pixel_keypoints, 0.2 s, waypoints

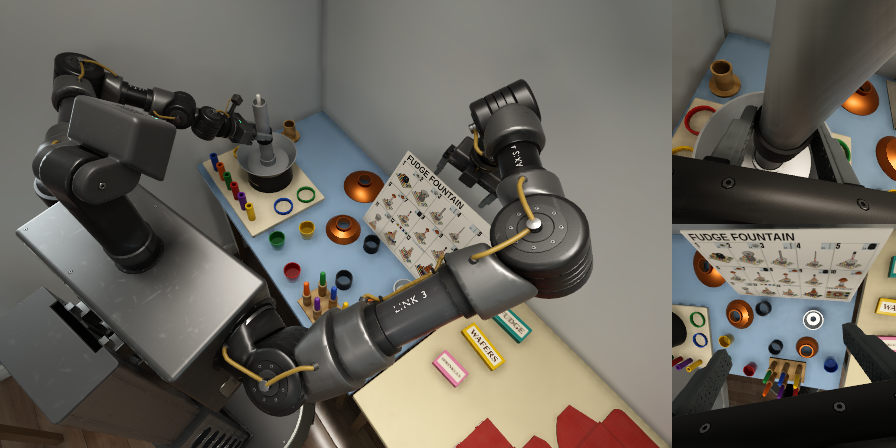R 278 -84 843, -7 34 94, 76 62 -17, 110. L -240 -303 1249, 61 -8 79, 62 67 -41, 52. Base. Camera 1867, 4 -55 -83

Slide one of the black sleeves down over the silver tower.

R647402500 L399371532433384531423368528 B500500500
